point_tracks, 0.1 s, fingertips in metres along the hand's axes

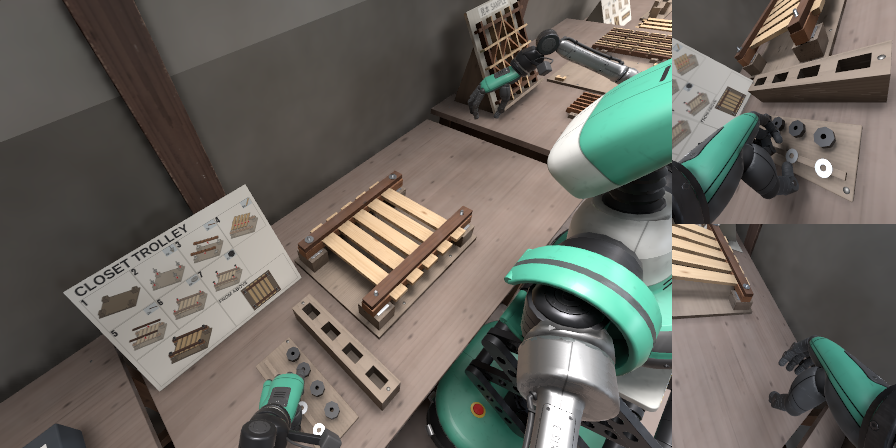R 463 -338 988, 10 68 73, -98 -8 20, 42, tips 15 18 124, 22 76 126, 4 75 125, -13 76 122, -28 78 110. L -74 371 656, 10 67 73, -4 74 -67, 19, tips 17 -23 106, 17 -70 108, 7 -44 74, -10 -40 66, -21 -39 60. Base. Camera 758, -10 -67 -73
0: (496.0, 73.4, 0.901)
1: (496.5, 113.1, 0.982)
2: (474.8, 113.0, 0.994)
3 thumb: (0.015, 0.018, 0.124)
4 index: (0.022, 0.076, 0.126)
5 middle: (0.004, 0.075, 0.125)
6 ring: (-0.013, 0.076, 0.122)
7 little: (-0.028, 0.078, 0.110)
10: (286.7, 387.0, 0.568)
11: (297.7, 415.5, 0.643)
12: (299.9, 394.2, 0.669)
13 thumb: (0.017, -0.023, 0.106)
14 index: (0.017, -0.070, 0.108)
15 middle: (0.007, -0.044, 0.074)
16 ring: (-0.010, -0.040, 0.066)
17 little: (-0.021, -0.039, 0.060)
base: (0.000, 0.000, 0.000)

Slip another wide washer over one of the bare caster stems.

0: (496.1, 73.4, 0.900)
1: (496.6, 113.1, 0.982)
2: (474.8, 113.0, 0.994)
3 thumb: (0.015, 0.017, 0.125)
10: (286.9, 387.2, 0.571)
11: (297.8, 415.6, 0.646)
12: (300.0, 394.3, 0.672)
17 little: (-0.021, -0.039, 0.059)
